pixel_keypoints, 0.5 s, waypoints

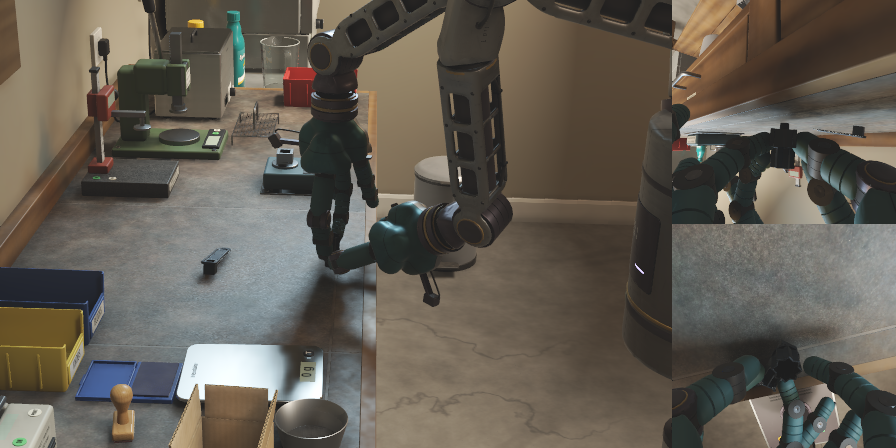R -8 20 2085, -2 92 39, 28 -37 88, 52, tips 0 -44 232, 37 164 207, 0 36 234, -37 160 211. L 24 62 2064, -61 21 76, -72 24 -64, 20, tips 0 25 231, 37 -122 233, 0 -24 235, -37 -123 233. Camera 910, 2 -92 -39

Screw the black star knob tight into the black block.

R496428502494525507495510497t500513499i500499502m500485498r500503497 L554530500507551502517547498t500489496i500499499m500522491r500499500
